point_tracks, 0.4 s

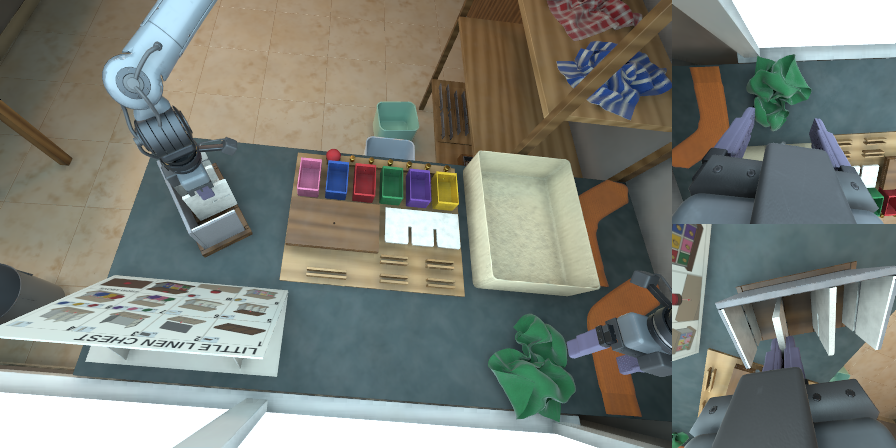R -293 -74 712, -6 38 92, -50 -81 30, 7. L 468 234 560, -14 58 80, -95 -30 5, 80. Base. Camera 796, 7 -38 -92
0: (184.2, 160.1, 0.601)
1: (206.9, 194.8, 0.708)
2: (202.3, 185.4, 0.716)
10: (665.9, 335.1, 0.464)
11: (571.6, 346.5, 0.563)
12: (627.7, 364.4, 0.558)
base: (0.000, 0.000, 0.000)

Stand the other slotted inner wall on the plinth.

0: (182.1, 164.7, 0.607)
1: (204.1, 197.1, 0.715)
2: (200.7, 190.1, 0.721)
10: (666.0, 335.0, 0.464)
11: (571.8, 346.3, 0.563)
12: (627.8, 364.2, 0.558)
